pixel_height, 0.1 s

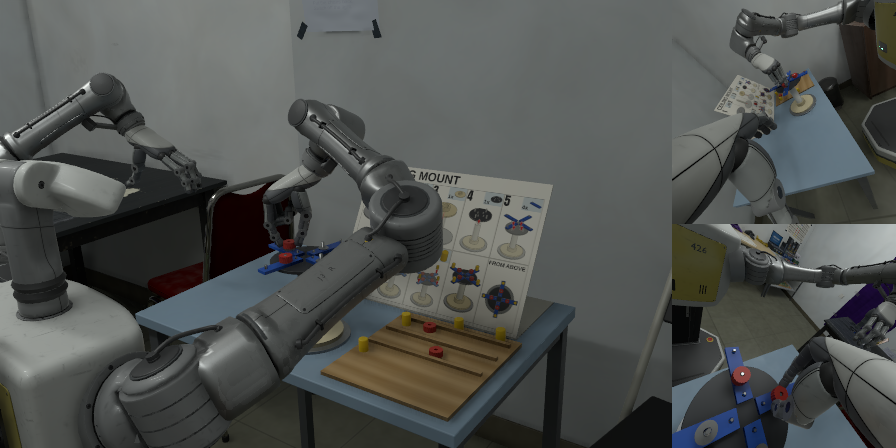R -111 424 1208, 1 100 -1, -99 1 14, 8, tips 16 32 134, 17 67 135, 7 47 72, -11 44 63. L -411 377 1430, 0 100 -1, -93 0 38, 104, tips 6 35 118, 25 -136 118, 7 -137 118, -12 -138 114. Base. Camera 611, -1 31 95, 100 5 0

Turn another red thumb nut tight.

R287238187501557501492t501515496i502486495m500500497r500500498 L158191235500500500500t500500500m500500500r500500500 B500500500
